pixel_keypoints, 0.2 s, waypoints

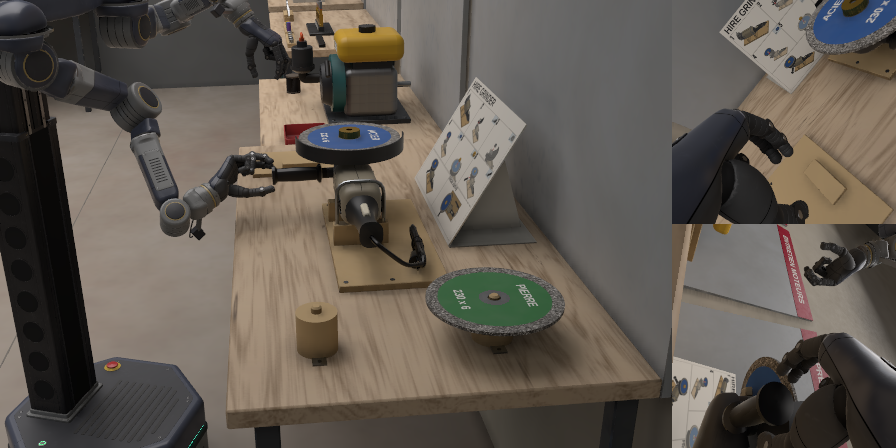R -155 -109 1870, 99 -6 8, -10 -81 58, 59, tips 14 10 124, 24 83 125, 7 84 126, -10 40 65, -22 39 59. L -178 -386 2094, 2 92 40, -97 -8 23, 46, tips 15 -16 124, 23 -77 125, 7 -77 125, -10 -40 66, -22 -39 59. Base. Camera 738, -2 -92 -39

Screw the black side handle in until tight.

R368433499422449499421409499t500500500i500500500m500501500r500500500l500500500 L427203500t500500500i500500500m500501500r500500500l500500500 B500500500
